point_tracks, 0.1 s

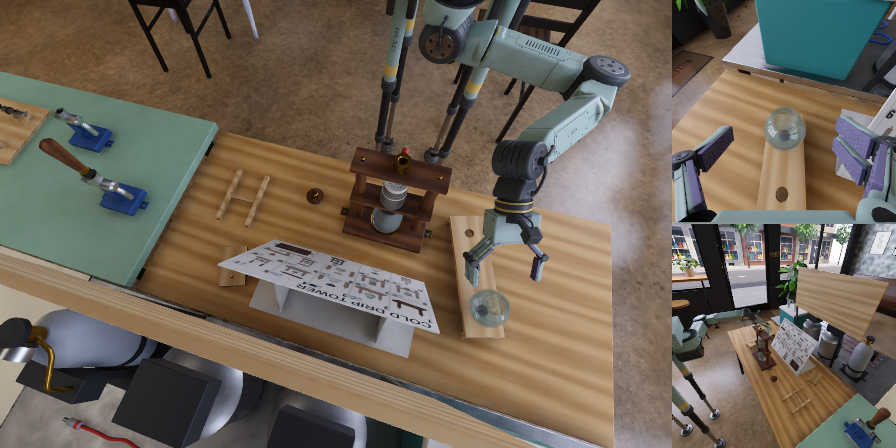R 344 115 656, 6 94 33, -100 5 4, 116. Base. Camera 843, -3 -39 -92
0: (509.5, 223.9, 0.617)
1: (536.0, 277.5, 0.654)
2: (468.7, 280.2, 0.659)
base: (0.000, 0.000, 0.000)

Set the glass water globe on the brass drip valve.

0: (506.7, 228.1, 0.626)
1: (533.3, 280.5, 0.663)
2: (467.6, 284.1, 0.665)
